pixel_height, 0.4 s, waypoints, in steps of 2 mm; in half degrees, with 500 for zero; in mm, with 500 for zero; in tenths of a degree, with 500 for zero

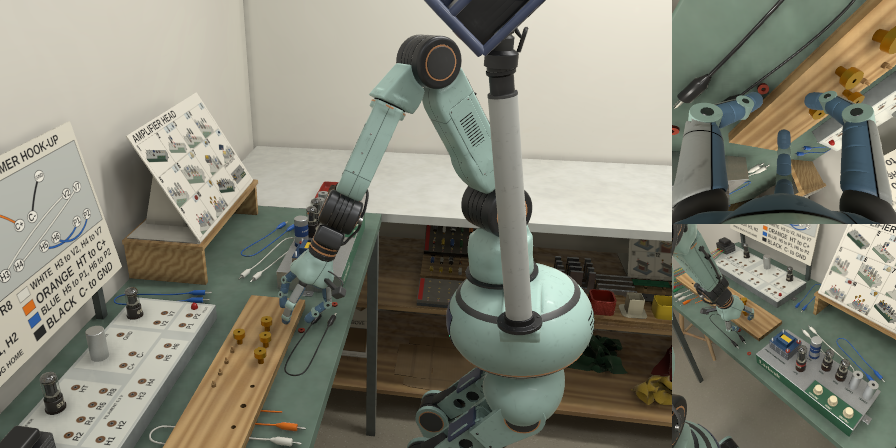R -102 759 1174, -41 91 -6, -90 -42 -14, 55, tips 0 -36 147, 30 18 146, -31 18 146. Base. Camera 1668, -1 42 91, 100 1 0

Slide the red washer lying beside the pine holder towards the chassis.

R286317449500504500501t500500500i500500500m499500500 B500500500
